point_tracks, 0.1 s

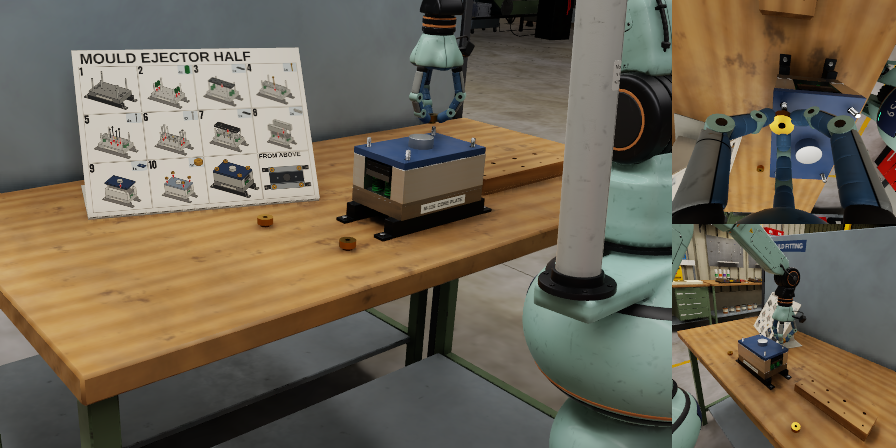R 178 -200 1446, -3 94 35, 24 34 -91, 19, tips 0 -20 144, 14 8 143, -15 8 143. Base. Camera 1380, 4 -94 -35
0: (436.2, 48.7, 1.404)
1: (427.5, 112.3, 1.464)
2: (435.0, 117.0, 1.428)
3: (0.000, -0.020, 0.144)
4: (0.014, 0.008, 0.143)
5: (-0.015, 0.008, 0.143)
base: (0.000, 0.000, 0.000)

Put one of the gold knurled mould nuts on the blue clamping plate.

0: (439.1, 51.2, 1.409)
1: (431.5, 115.4, 1.462)
2: (436.9, 118.3, 1.440)
3: (0.000, 0.006, 0.128)
4: (-0.012, -0.012, 0.121)
5: (0.012, -0.009, 0.122)
